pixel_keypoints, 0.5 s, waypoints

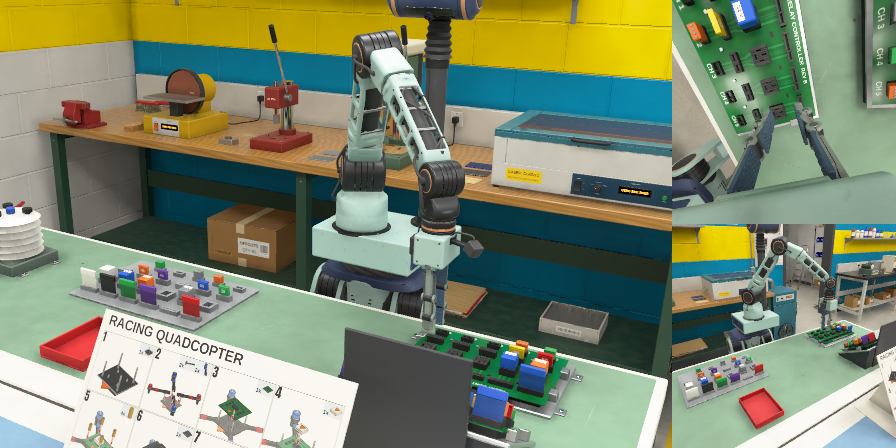R 190 184 1462, -1 95 32, -48 28 -83, 35. Base. Camera 744, 2 -95 -32

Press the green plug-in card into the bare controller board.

R504529546508606541498618550 B500500500
